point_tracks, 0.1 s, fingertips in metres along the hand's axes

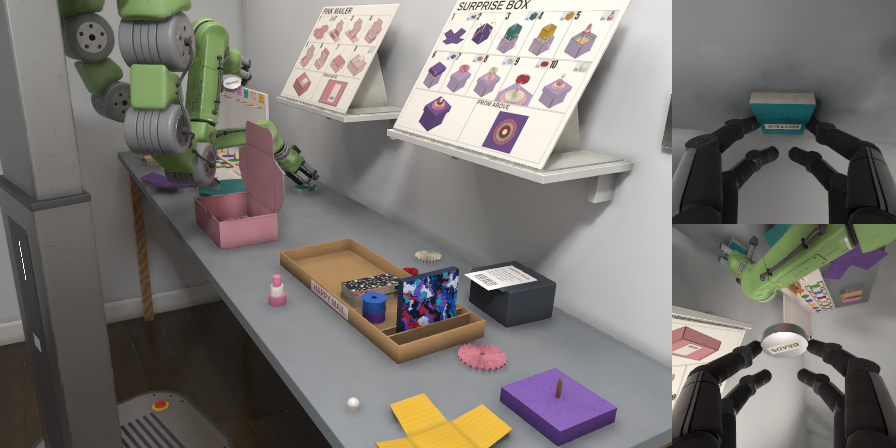R -288 -412 1611, 5 10 99, -100 -3 5, 48, tips 19 -31 147, 18 33 147, -18 23 145, -18 -23 145. L -92 -145 1966, 53 55 65, -63 -26 73, 47, tips 19 30 146, 18 -33 146, -18 -13 142, -18 13 142. Base. Camera 533, 1 -94 -33
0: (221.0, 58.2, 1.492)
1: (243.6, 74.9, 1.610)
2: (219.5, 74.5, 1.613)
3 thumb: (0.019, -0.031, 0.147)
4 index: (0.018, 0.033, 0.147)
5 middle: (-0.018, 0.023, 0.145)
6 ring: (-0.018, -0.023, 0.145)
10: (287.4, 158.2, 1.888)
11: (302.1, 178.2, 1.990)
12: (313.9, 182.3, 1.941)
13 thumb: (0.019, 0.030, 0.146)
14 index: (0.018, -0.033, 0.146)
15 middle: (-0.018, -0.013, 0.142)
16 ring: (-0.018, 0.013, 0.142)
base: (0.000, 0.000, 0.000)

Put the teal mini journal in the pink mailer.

0: (221.1, 58.2, 1.493)
1: (241.0, 74.9, 1.611)
2: (222.2, 74.6, 1.613)
3 thumb: (0.019, -0.028, 0.146)
4 index: (0.018, 0.028, 0.146)
5 middle: (-0.018, 0.027, 0.146)
6 ring: (-0.018, -0.027, 0.146)
10: (287.1, 159.3, 1.889)
11: (302.9, 179.8, 1.986)
12: (312.1, 183.1, 1.947)
13 thumb: (0.019, 0.021, 0.145)
14 index: (0.018, -0.018, 0.144)
15 middle: (-0.018, -0.018, 0.144)
16 ring: (-0.018, 0.018, 0.144)
